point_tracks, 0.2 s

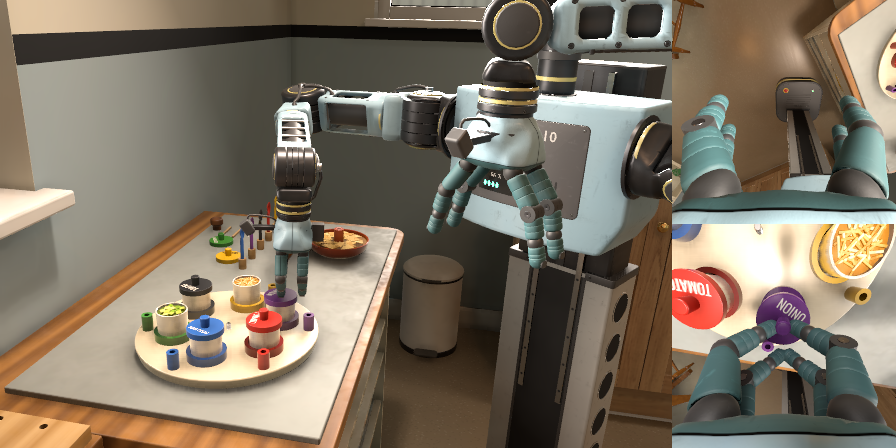R -78 113 1069, -5 94 33, -3 -33 94, 8, tips 18 -13 130, 19 11 130, -19 5 130, -19 -5 130. L 174 11 667, -2 94 33, -67 -25 69, 112, tips 19 66 131, 19 -66 131, -19 -66 131, -19 66 131. Base. Camera 561, 2 -94 -33
0: (292.4, 223.1, 1.030)
1: (290.6, 290.2, 1.056)
2: (291.2, 283.4, 1.083)
3: (0.018, -0.013, 0.130)
4: (0.019, 0.011, 0.130)
5: (-0.019, 0.005, 0.130)
6: (-0.019, -0.005, 0.130)
10: (503.8, 125.3, 0.627)
11: (444.2, 218.5, 0.712)
12: (546.2, 250.3, 0.621)
13: (0.019, 0.066, 0.131)
14: (0.019, -0.066, 0.131)
15: (-0.019, -0.066, 0.131)
16: (-0.019, 0.066, 0.131)
base: (0.000, 0.000, 0.000)

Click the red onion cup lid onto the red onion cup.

0: (292.0, 231.0, 1.035)
1: (291.4, 296.6, 1.065)
2: (291.9, 291.6, 1.084)
3: (0.018, 0.007, 0.121)
4: (0.019, -0.018, 0.113)
5: (-0.019, -0.021, 0.112)
6: (-0.019, 0.021, 0.112)
10: (502.7, 125.6, 0.627)
11: (443.3, 218.8, 0.712)
12: (545.3, 250.6, 0.621)
